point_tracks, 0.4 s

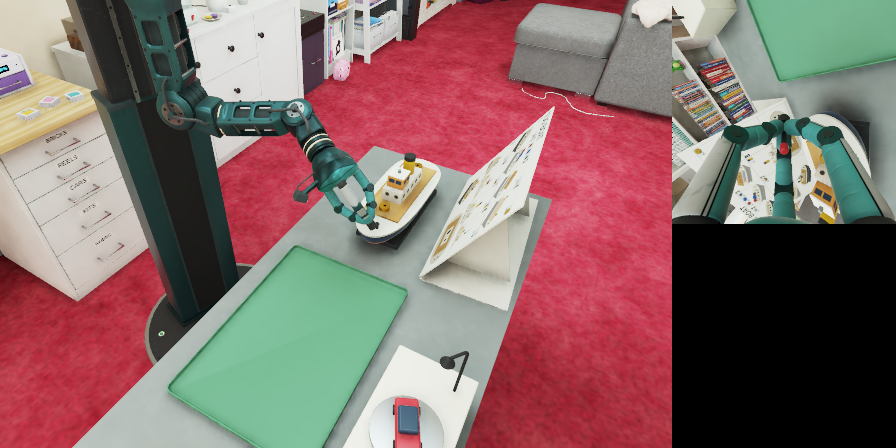R 61 -16 913, 57 78 28, -6 -30 95, 0, tips 0 -9 152, 7 4 152, -7 4 152. Base. Camera 1516, 1 -75 -66
0: (331.7, 167.8, 0.879)
1: (365.4, 216.5, 0.903)
2: (364.2, 213.7, 0.923)
3: (0.000, -0.009, 0.152)
4: (0.007, 0.004, 0.152)
5: (-0.007, 0.004, 0.152)
base: (0.000, 0.000, 0.000)

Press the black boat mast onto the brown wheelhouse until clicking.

0: (365.1, 123.2, 0.913)
1: (386.8, 174.2, 0.958)
2: (384.4, 170.7, 0.978)
3: (0.000, 0.005, 0.144)
4: (-0.009, -0.006, 0.140)
5: (0.011, -0.007, 0.139)
